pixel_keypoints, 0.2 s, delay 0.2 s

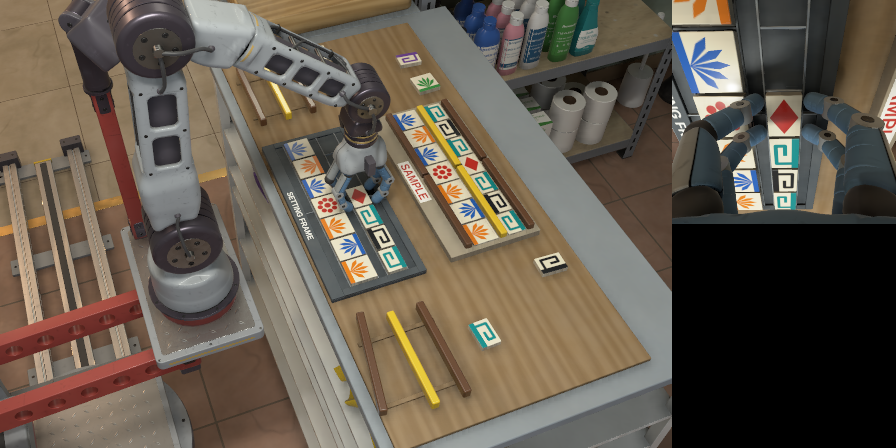R 43 -57 1521, 0 64 77, 93 -28 24, 38, tips 18 -27 147, 18 27 146, -18 27 146, -18 -27 146. Base. Camera 1165, 0 -64 -77

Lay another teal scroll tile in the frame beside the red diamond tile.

R524381493507456493538442494t500499500i500500500m500501500r500500500 B500500500
